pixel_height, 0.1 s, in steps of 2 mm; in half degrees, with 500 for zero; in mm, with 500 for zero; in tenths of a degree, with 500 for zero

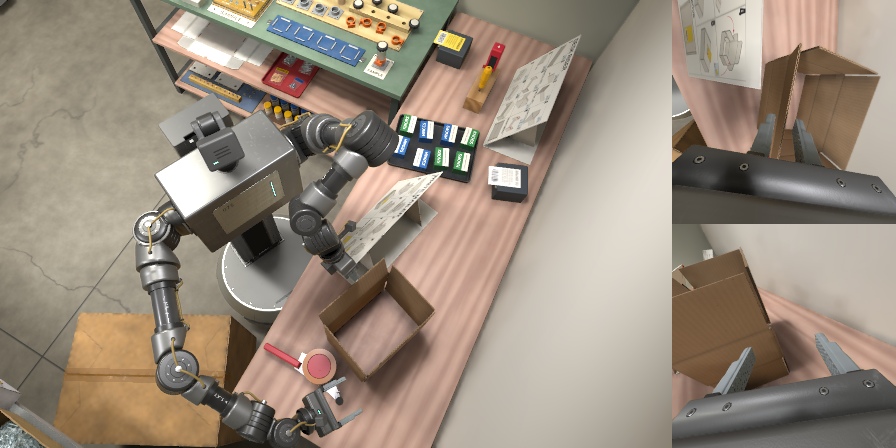R 8 1362 47, 81 38 44, 47 1 -88, 84. L 17 1245 368, 38 91 -18, 58 -38 -72, 26. Base. Camera 2342, -2 92 38, 100 2 0

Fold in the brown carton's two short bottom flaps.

R343390492538520520462 L364273556486505519500 B500500500
